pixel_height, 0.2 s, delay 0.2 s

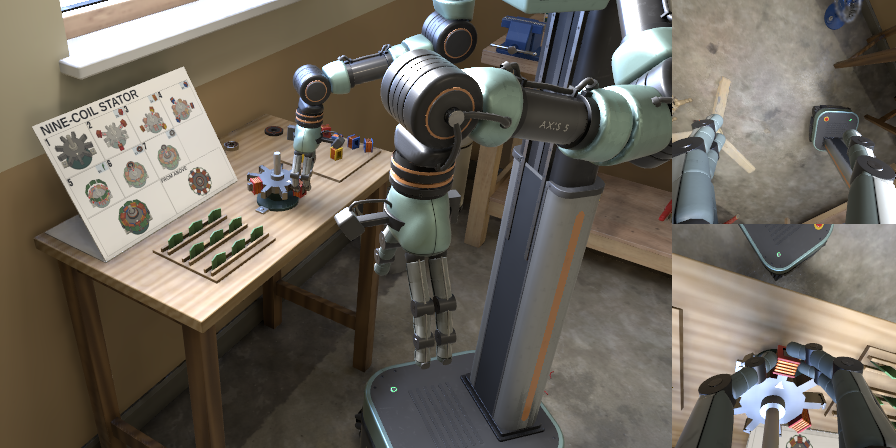R -45 764 1346, -5 100 -1, -23 -3 -97, 16, tips 0 -16 145, 12 11 144, -12 22 147. L 91 460 555, 0 100 0, -29 0 96, 126, tips 0 75 145, 12 -74 147, -12 -74 147. Base. Camera 835, 2 54 84, 100 -4 0

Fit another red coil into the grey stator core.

R304181071500500500508t500496500i500504500m500503500 L405303375500500500500 B500500500
